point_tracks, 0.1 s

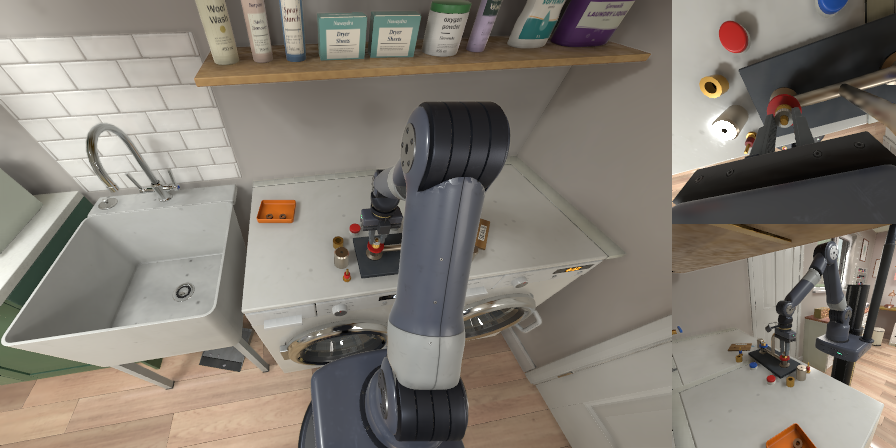R 129 48 794, 0 66 75, 99 -9 8, 25. Camera 722, 0 -67 -75
0: (381.1, 211.7, 0.705)
1: (368.9, 238.9, 0.793)
2: (382.8, 237.6, 0.796)

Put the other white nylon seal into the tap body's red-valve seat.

0: (380.6, 214.5, 0.712)
1: (370.3, 241.0, 0.801)
2: (380.5, 240.0, 0.803)
